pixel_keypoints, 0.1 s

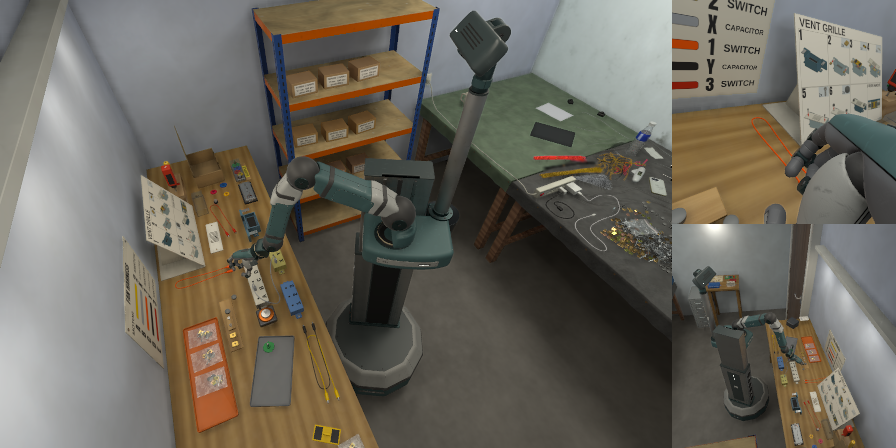R -390 200 1400, -26 86 43, -85 -42 31, 18, tips 17 24 106, 17 71 108, 6 44 74. Base. Camera 1311, 0 -67 -75

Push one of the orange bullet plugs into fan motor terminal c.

R401543503405581510395574510t500500500i500500500m500500499 B500500500
